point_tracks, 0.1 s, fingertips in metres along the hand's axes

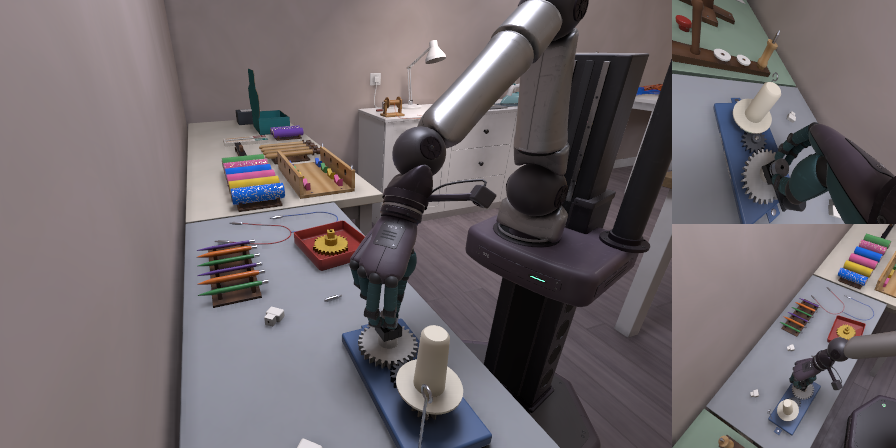R 78 130 540, 2 90 44, -52 38 -77, 17, tips 14 30 124, 24 61 125, 6 63 125, -10 42 56, -22 42 51. Camera 435, -1 -90 -43
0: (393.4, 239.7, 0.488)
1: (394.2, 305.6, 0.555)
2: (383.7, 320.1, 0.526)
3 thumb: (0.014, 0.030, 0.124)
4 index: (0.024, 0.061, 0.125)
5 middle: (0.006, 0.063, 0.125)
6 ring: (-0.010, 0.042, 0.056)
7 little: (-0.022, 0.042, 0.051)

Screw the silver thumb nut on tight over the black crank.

0: (392.9, 239.5, 0.488)
1: (393.8, 309.2, 0.547)
2: (383.4, 316.0, 0.534)
3 thumb: (0.017, 0.054, 0.115)
4 index: (0.022, 0.049, 0.121)
5 middle: (0.006, 0.051, 0.119)
6 ring: (-0.010, 0.043, 0.056)
7 little: (-0.021, 0.042, 0.051)
